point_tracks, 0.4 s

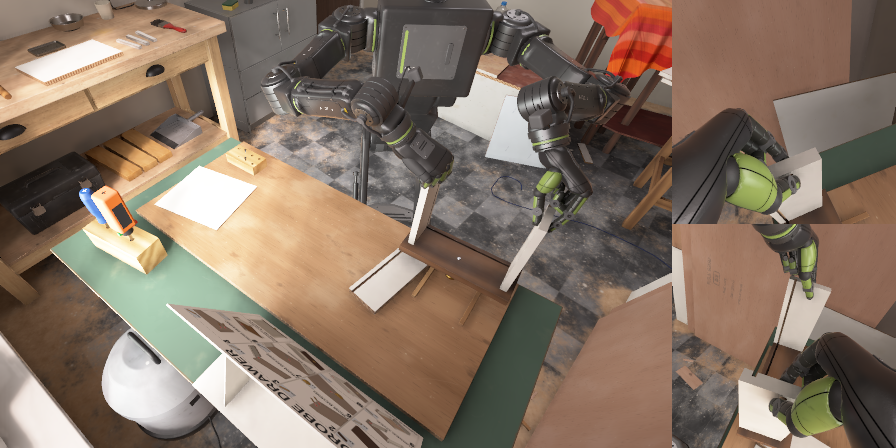R 203 -100 771, 23 38 90, 79 46 -40, 0, tips 15 37 123, 16 60 125, 7 45 62, -10 43 56, -22 42 51. L 390 -3 685, -27 86 44, -80 -45 39, 2, tips 16 -35 124, 16 -58 126, 7 -45 63, -10 -42 56, -22 -42 51. Base. Camera 1594, 1 -67 -74
0: (431.9, 142.2, 0.663)
1: (427.2, 173.3, 0.775)
2: (436.0, 177.3, 0.767)
3: (0.015, 0.037, 0.123)
4: (0.016, 0.060, 0.125)
5: (0.007, 0.045, 0.062)
6: (-0.010, 0.043, 0.056)
7: (-0.022, 0.042, 0.051)
10: (580.1, 161.5, 0.632)
11: (538.4, 219.0, 0.689)
12: (550.3, 224.2, 0.680)
13: (0.016, -0.035, 0.124)
14: (0.016, -0.058, 0.126)
15: (0.007, -0.045, 0.063)
16: (-0.010, -0.042, 0.056)
17: (-0.022, -0.042, 0.051)
base: (0.000, 0.000, 0.000)

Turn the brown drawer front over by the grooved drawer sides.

0: (430.7, 144.8, 0.665)
1: (425.5, 175.4, 0.777)
2: (434.3, 179.4, 0.769)
3: (0.023, 0.075, 0.102)
4: (0.025, 0.020, 0.100)
7: (-0.021, 0.041, 0.051)
10: (579.5, 162.8, 0.635)
11: (538.5, 220.2, 0.691)
12: (549.5, 225.0, 0.683)
13: (0.020, -0.074, 0.101)
14: (0.025, -0.015, 0.099)
15: (0.007, -0.045, 0.064)
16: (-0.011, -0.042, 0.056)
17: (-0.021, -0.041, 0.051)
